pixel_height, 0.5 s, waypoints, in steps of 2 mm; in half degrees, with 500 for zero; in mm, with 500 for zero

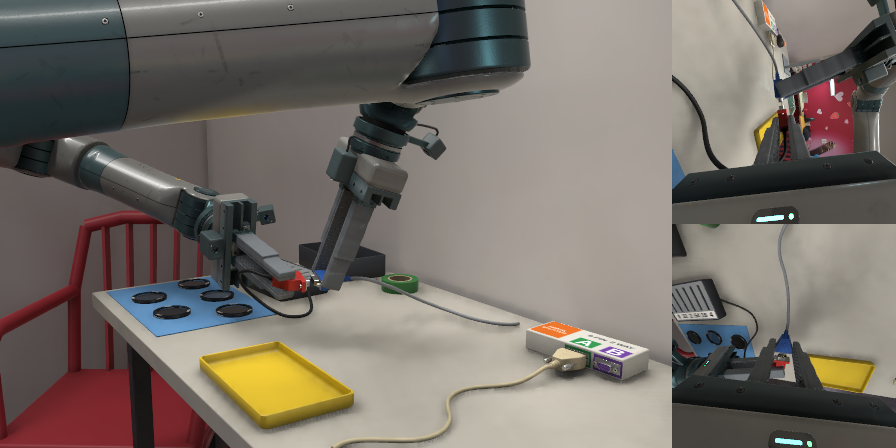R -11 212 843, -34 94 10, 32 21 -92, 31. L -69 220 828, 55 21 -80, 10 -98 -19, 15. Camera 1082, 0 17 98, 100 0 0

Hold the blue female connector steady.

R327272435500500500490 L286281430500500500486
